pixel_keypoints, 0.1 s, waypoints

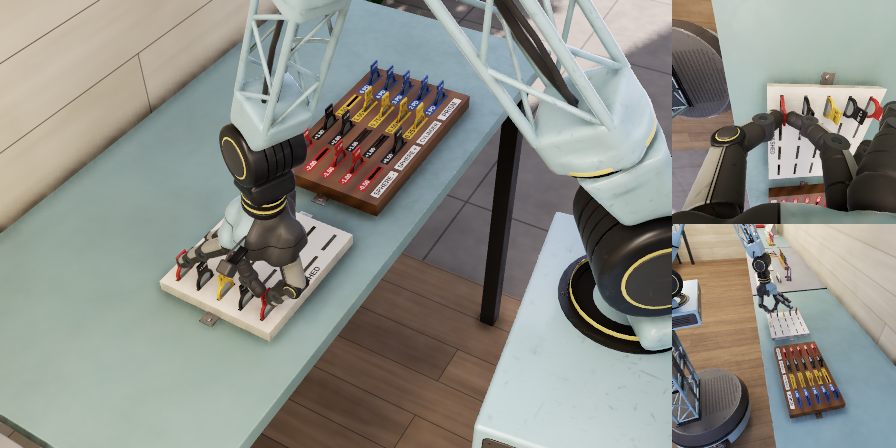R -101 95 1255, -4 68 73, -85 -41 34, 1, tips 0 -13 176, 30 124 157, 0 12 178, -30 121 160. Camera 996, -4 -73 -69

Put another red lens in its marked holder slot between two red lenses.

R429508497434596498425589497t500501499i500500500m500497500r500505495
